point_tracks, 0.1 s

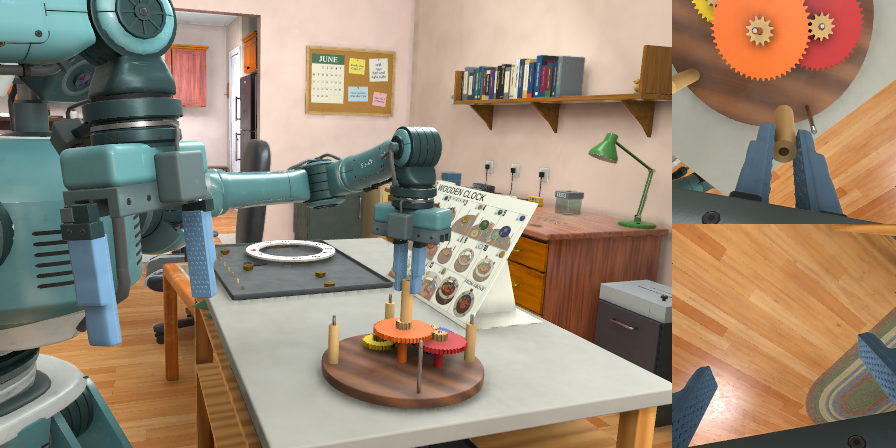R -136 60 450, 9 99 13, 35 -16 93, 110. L 111 92 901, -3 98 18, 81 13 -58, 16. Base. Camera 424, 3 -98 -17
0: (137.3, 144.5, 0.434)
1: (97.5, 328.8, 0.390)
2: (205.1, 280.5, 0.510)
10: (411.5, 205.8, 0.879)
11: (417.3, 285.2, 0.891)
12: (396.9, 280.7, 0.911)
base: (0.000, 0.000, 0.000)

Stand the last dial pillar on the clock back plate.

0: (137.2, 144.5, 0.434)
1: (97.3, 328.9, 0.390)
2: (204.9, 280.4, 0.510)
10: (423.9, 210.6, 0.849)
11: (425.5, 291.7, 0.865)
12: (413.5, 289.1, 0.876)
